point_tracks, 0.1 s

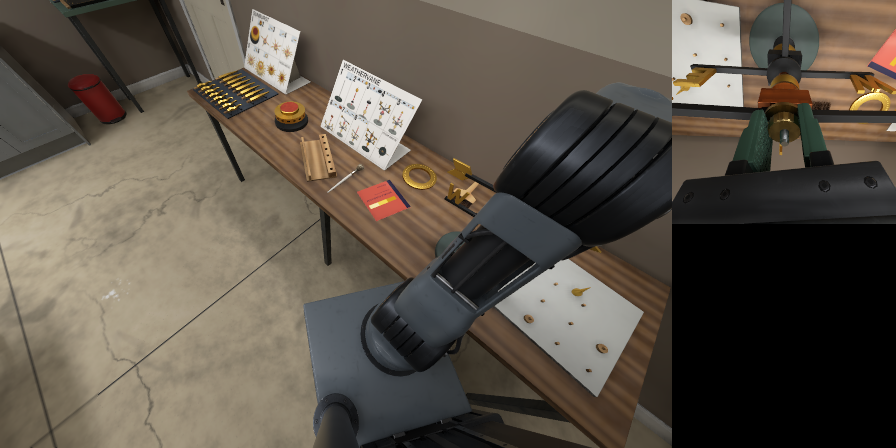R 442 -64 571, 0 54 84, -85 -45 29, 29. Base. Camera 786, 0 -54 -84
0: (565.7, 155.8, 0.470)
1: (536.0, 199.8, 0.564)
2: (513.7, 191.1, 0.578)
base: (0.000, 0.000, 0.000)

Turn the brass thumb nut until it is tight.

0: (567.1, 154.9, 0.470)
1: (529.7, 197.5, 0.567)
2: (522.1, 191.6, 0.576)
